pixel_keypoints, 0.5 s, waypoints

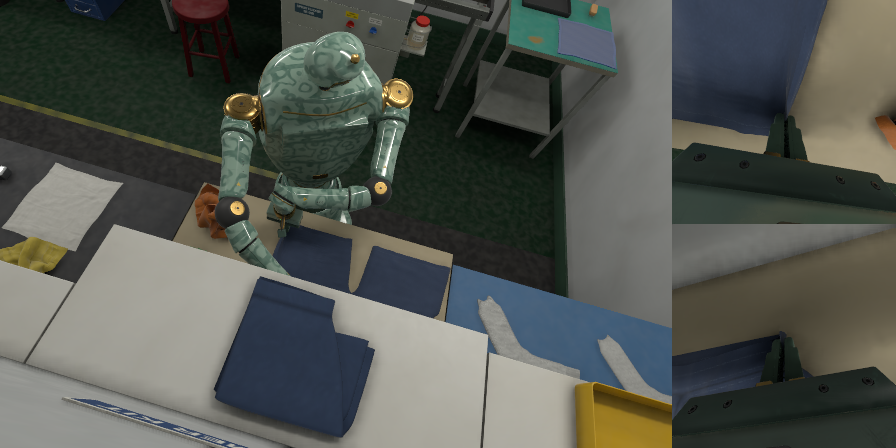R -171 398 1106, -25 92 29, -96 -27 3, 4. L -178 14 1300, -10 45 89, -96 -28 3, 3. Base. Camera 1198, 10 -45 -89

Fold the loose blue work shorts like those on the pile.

R456641481449695477445693476 L455470457451494461461498460 B500500500
